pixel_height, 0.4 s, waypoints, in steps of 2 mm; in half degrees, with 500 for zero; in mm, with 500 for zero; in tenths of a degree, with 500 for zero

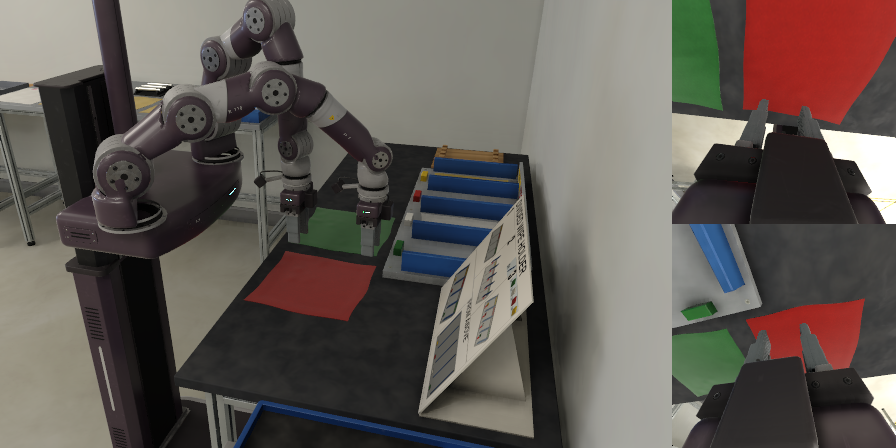R 84 620 1163, 0 100 1, -31 1 -95, 44. L -89 618 1222, 0 100 0, -31 0 -95, 44. Base. Camera 1567, 0 44 90, 100 0 0

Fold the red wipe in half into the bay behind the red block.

R370244474500500500499 L297232474500500500499 B471467500
